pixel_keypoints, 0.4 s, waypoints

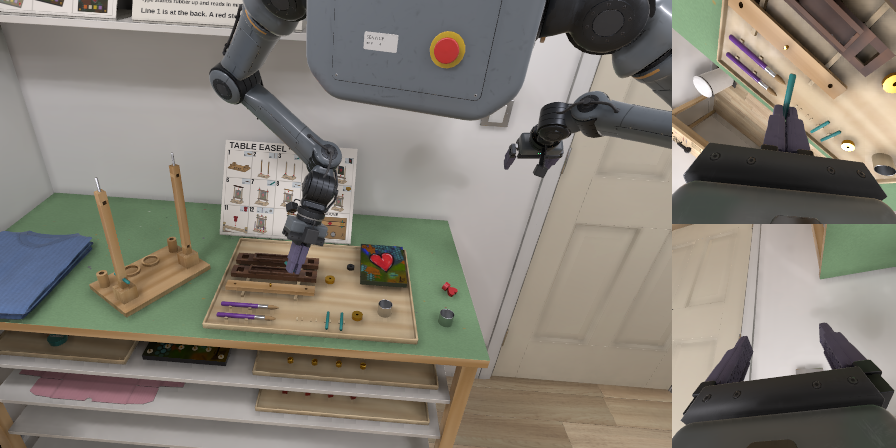R 512 -163 1190, 10 32 94, -99 -2 11, 94. L -105 108 1101, -31 94 16, 86 20 47, 7. Base. Camera 1593, 5 -85 -52

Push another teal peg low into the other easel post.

R704375500 L423494558408557541401555540 B500500500
